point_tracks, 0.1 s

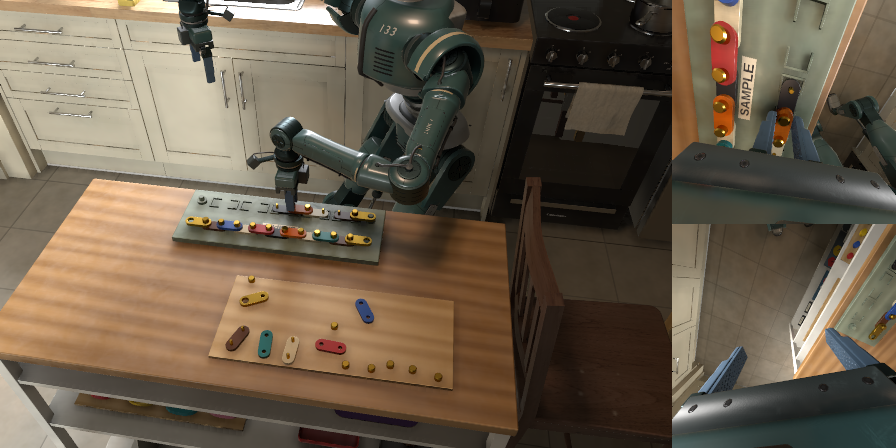R -345 -408 1509, 0 71 71, 46 63 -63, 110. L -111 -55 1459, 0 71 70, 16 -69 70, 23. Base. Camera 1043, 0 -71 -71
0: (194.3, 22.0, 1.424)
1: (194.6, 54.9, 1.550)
2: (210.3, 77.8, 1.468)
10: (288.2, 163.5, 1.375)
11: (292.7, 195.3, 1.474)
12: (289.1, 206.7, 1.444)
base: (0.000, 0.000, 0.000)

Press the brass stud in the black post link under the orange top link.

10: (287.8, 160.3, 1.368)
11: (291.4, 195.5, 1.459)
12: (289.7, 200.8, 1.445)
